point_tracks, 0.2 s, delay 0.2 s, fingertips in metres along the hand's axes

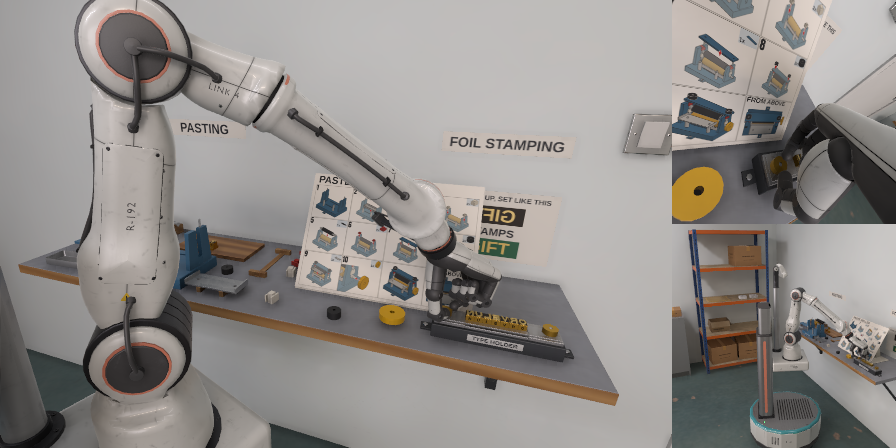R 232 185 738, 1 94 34, 86 -18 48, 7, tips 18 46 155, 26 83 156, 9 64 89, -14 61 80, -31 59 72. Base. Camera 452, 2 -95 -33
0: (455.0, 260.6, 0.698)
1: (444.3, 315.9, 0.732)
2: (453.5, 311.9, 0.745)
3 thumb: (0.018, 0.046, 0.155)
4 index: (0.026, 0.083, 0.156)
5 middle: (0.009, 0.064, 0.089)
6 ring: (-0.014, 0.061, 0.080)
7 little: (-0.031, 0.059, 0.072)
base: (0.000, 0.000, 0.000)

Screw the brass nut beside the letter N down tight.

0: (454.8, 260.3, 0.698)
1: (445.3, 315.1, 0.734)
2: (452.2, 312.1, 0.743)
3 thumb: (0.026, 0.062, 0.147)
4 index: (0.028, 0.071, 0.149)
6 ring: (-0.015, 0.061, 0.080)
7 little: (-0.030, 0.059, 0.072)
base: (0.000, 0.000, 0.001)
